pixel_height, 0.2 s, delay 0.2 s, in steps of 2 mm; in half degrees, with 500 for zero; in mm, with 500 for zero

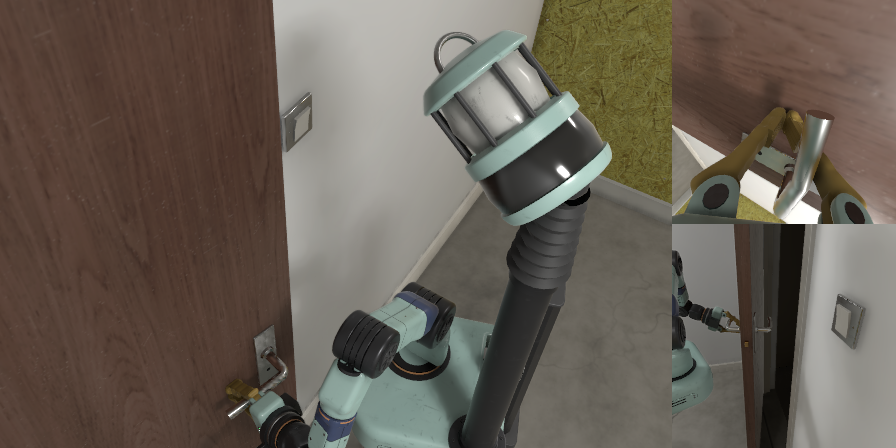R -152 1084 596, -63 36 69, -25 -93 25, 0. Camera 2072, 1 75 67, 100 -1 0

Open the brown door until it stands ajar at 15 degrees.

R240391502500500502540
